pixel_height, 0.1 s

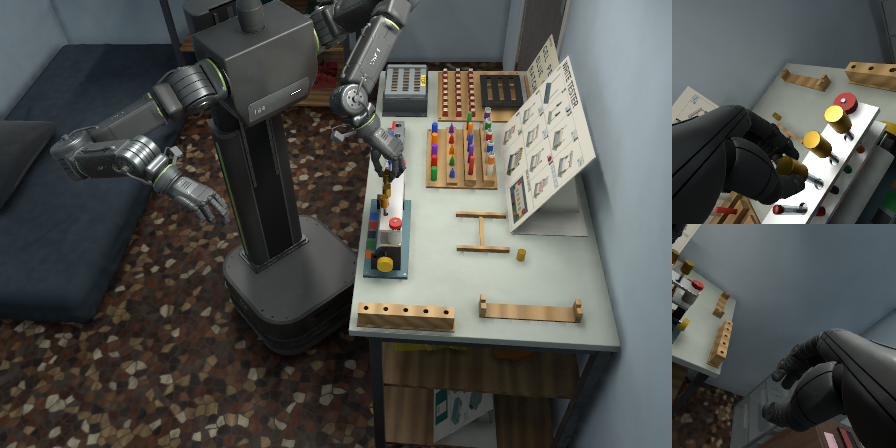R -314 899 882, 30 94 -16, 84 -34 -43, 21, tips 13 22 105, 19 56 105, 6 57 105, -8 34 55, -18 32 50. L 50 964 1067, 0 100 -1, -89 0 45, 13, tips 13 -26 105, 21 -51 106, 5 -52 105, -8 -35 48, -18 -35 43. Base. Camera 1190, -5 72 69, 100 7 0

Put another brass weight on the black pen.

R217219291500500500501t500500500i500500500m500501500r500500500l499500499 L387174224500500500487t501490498i499506498m500504499r500501501l500500500 B500500500
